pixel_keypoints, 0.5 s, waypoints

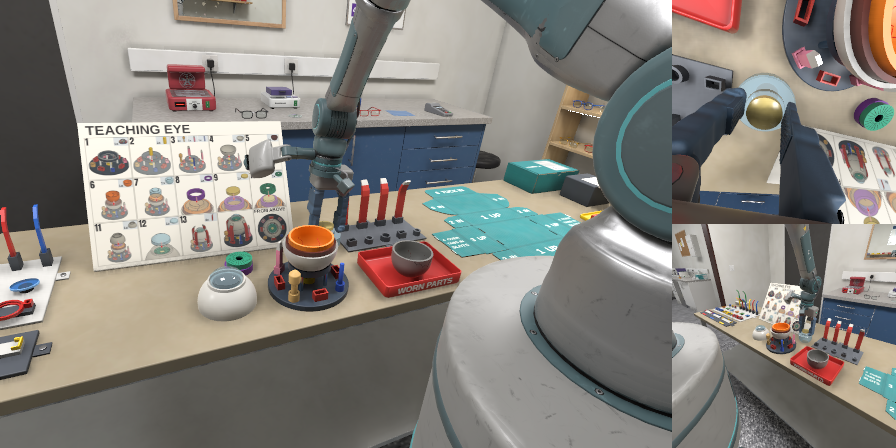R -47 10 884, -17 89 41, -90 3 -43, 47. Base. Camera 481, 8 -89 -46

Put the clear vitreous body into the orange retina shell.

R487366406491451412464450412 B500500500
